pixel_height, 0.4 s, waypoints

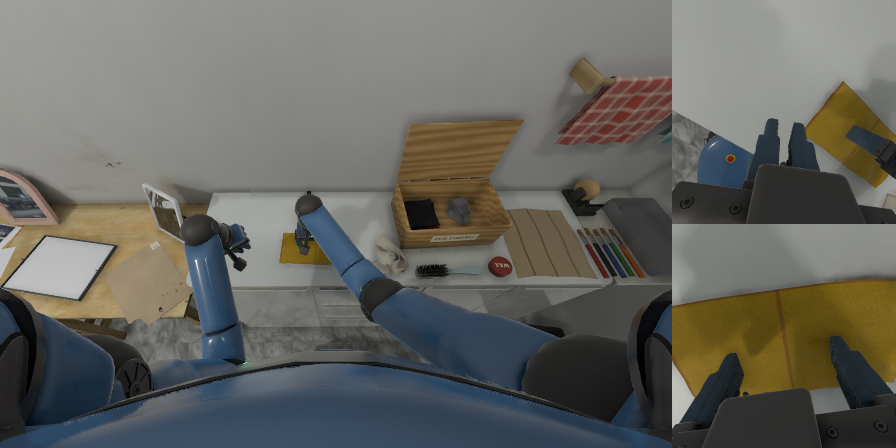R -75 801 415, 0 100 0, 100 0 0, 88. L -283 698 356, 7 95 31, 87 -21 45, 13. Base. Head 0 58. Camera 832, 0 85 53, 100 0 0

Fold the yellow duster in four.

R314247009500499500500 L242246134 B500500500
